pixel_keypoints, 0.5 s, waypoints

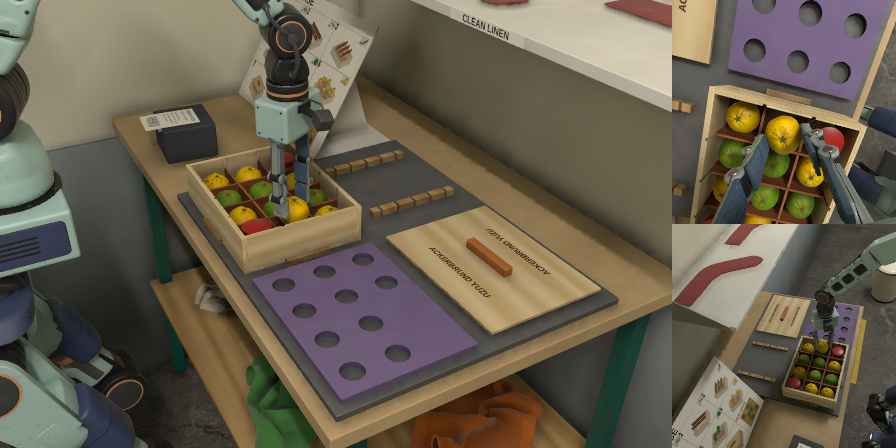R -73 -43 1175, 0 84 54, -53 46 -71, 47. Base. Camera 700, 0 -84 -54

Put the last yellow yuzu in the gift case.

R453383513469463516440496508 B500500500
